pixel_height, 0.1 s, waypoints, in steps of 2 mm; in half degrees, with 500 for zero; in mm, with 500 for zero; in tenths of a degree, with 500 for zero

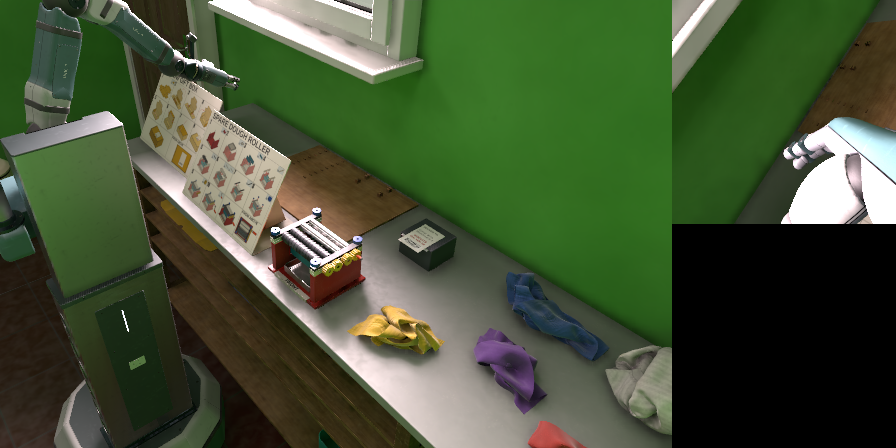R -360 677 1740, -2 25 97, 85 51 -11, 96, tips 15 -12 123, 21 106 124, 4 106 126. Base. Camera 1890, 1 59 80, 100 -2 0

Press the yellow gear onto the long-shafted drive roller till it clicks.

R220071606500500500500t500500500i500500500m500500500 B503500500
